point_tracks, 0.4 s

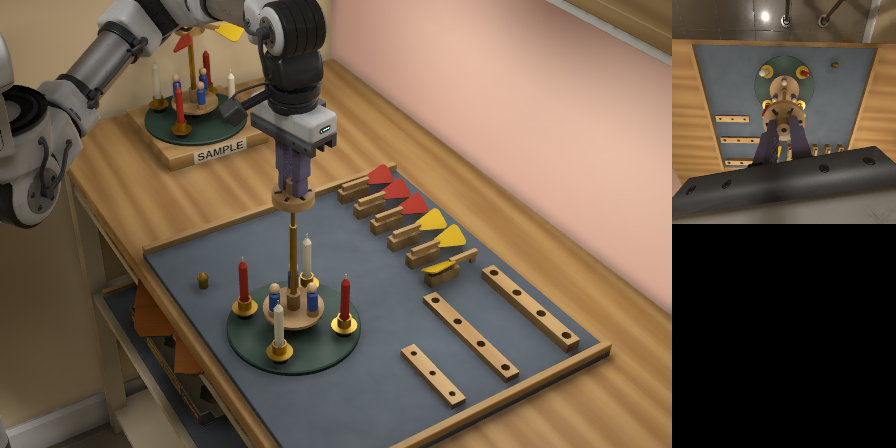R -57 -54 1231, -3 80 60, -72 -43 54, 16. Base. Camera 973, 2 -80 -60
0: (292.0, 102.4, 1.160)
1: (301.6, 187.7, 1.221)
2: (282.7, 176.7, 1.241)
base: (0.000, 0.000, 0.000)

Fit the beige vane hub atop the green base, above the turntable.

0: (292.0, 108.3, 1.164)
1: (297.4, 190.4, 1.230)
2: (287.0, 184.3, 1.241)
